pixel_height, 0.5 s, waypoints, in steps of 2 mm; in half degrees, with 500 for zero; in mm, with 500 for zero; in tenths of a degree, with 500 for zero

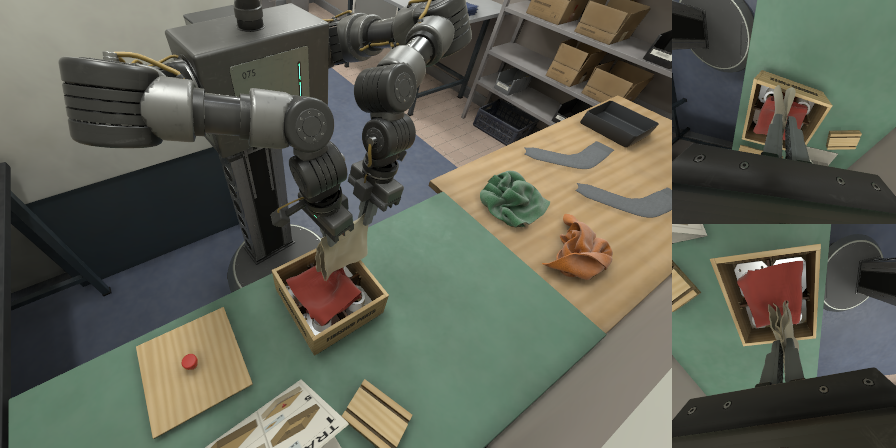R 7 553 420, 11 99 9, -63 0 77, 5. L 86 554 482, -10 99 -9, 63 0 -78, 6. Base. Camera 1639, 3 77 64, 100 -4 0

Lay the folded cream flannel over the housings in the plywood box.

R331237543500500501495 L366216542500500500501 B457503434
